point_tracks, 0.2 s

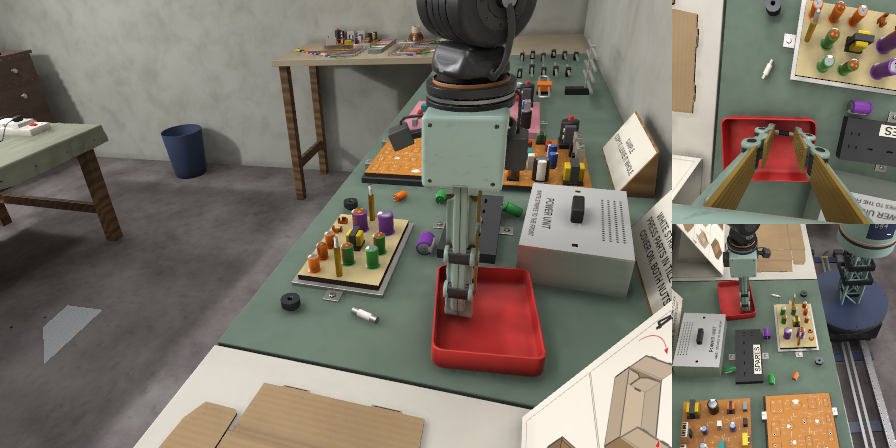R 160 80 623, 9 87 48, 33 -48 81, 37. Camera 417, -9 -87 -48
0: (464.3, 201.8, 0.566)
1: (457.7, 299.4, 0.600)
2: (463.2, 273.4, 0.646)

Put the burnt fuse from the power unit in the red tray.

0: (464.2, 201.6, 0.566)
1: (457.1, 301.6, 0.597)
2: (463.5, 271.0, 0.651)
